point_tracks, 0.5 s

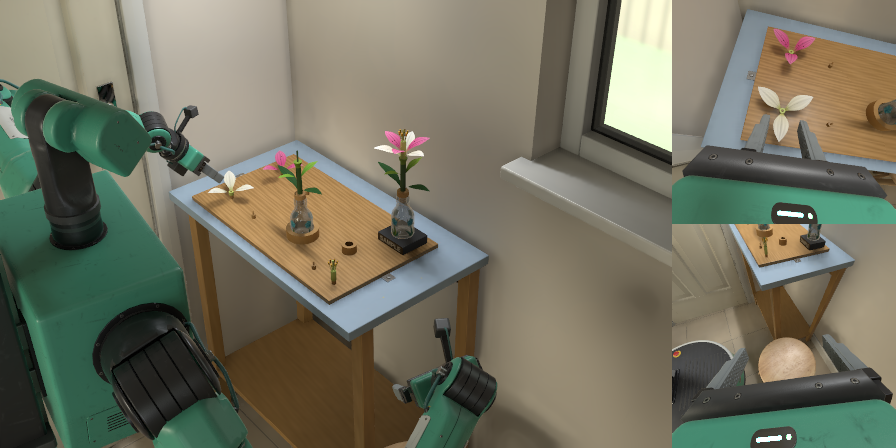R 162 264 1597, -16 9 98, 92 -36 19, 110. L -295 -121 2205, 53 40 74, 62 41 -67, 42. Base. Camera 1209, -3 -83 -56
0: (448.6, 381.7, 1.479)
1: (394.7, 390.9, 1.585)
2: (462.4, 361.8, 1.609)
10: (178.0, 149.3, 2.115)
11: (218.2, 177.3, 2.184)
12: (204.4, 167.6, 2.225)
base: (0.000, 0.000, 0.000)

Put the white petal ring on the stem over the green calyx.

0: (448.5, 381.9, 1.479)
1: (394.6, 390.9, 1.585)
2: (462.2, 361.8, 1.609)
10: (180.9, 154.5, 2.126)
11: (220.7, 182.1, 2.196)
12: (206.9, 172.2, 2.236)
